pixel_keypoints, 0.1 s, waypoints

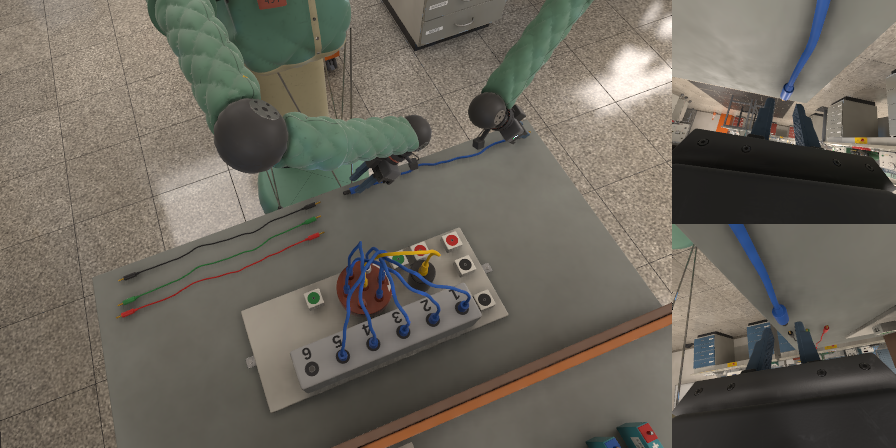R 58 -110 1212, -63 53 57, 33 85 -42, 30. L 519 -265 1256, 70 7 71, -33 -85 42, 27. Base. Camera 1952, -6 -43 -90

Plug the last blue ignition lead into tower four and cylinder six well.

R550403515517433515524454515 L662350515677354514685373514 B500499500
